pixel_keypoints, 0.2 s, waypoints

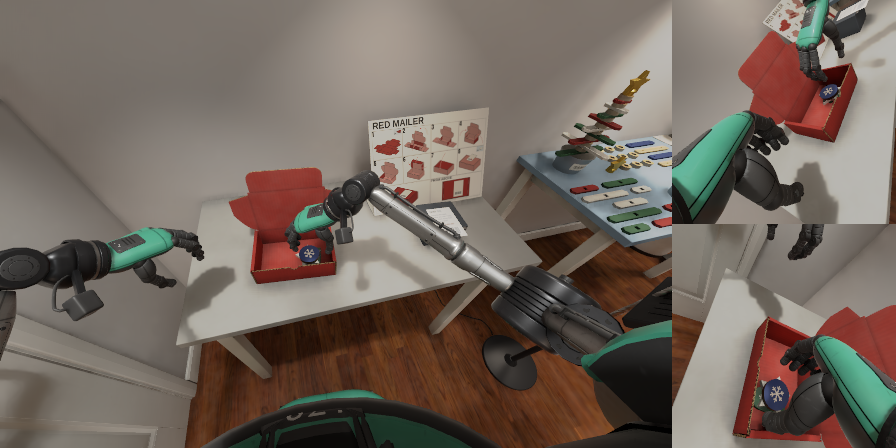R -59 59 597, -1 66 75, -99 -12 9, 66, tips 15 6 124, 21 87 125, 4 87 125, -13 88 122, -27 88 110. L -311 90 496, 9 54 84, -54 74 -41, 53, tips 15 -13 124, 21 -80 125, 4 -81 125, -13 -81 122, -27 -83 109. Base. Head -8 46. Camera 606, 1 -66 -75

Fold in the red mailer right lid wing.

R487477515506531514469524511t500499500i500500500m500500500r500500500l500501500 L332503560354565554381534539t500495500i500503500m500502500r500503500l500501500 B500500500
